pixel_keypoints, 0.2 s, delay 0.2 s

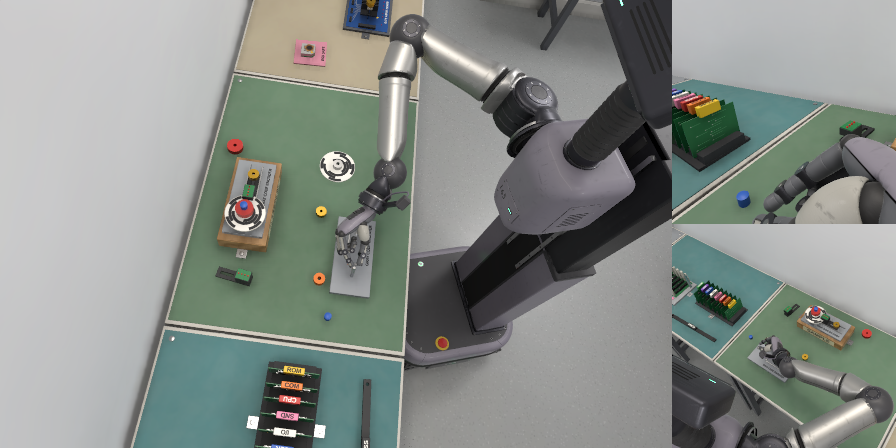R 40 79 1019, 11 98 19, -98 14 -16, 0, tips 13 31 105, 14 48 106, 5 37 62, -8 34 56. Base. Camera 1894, 9 -42 -90

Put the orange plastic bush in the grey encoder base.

R500463495520541501500549495t500483500i499518500m500500500r500500500
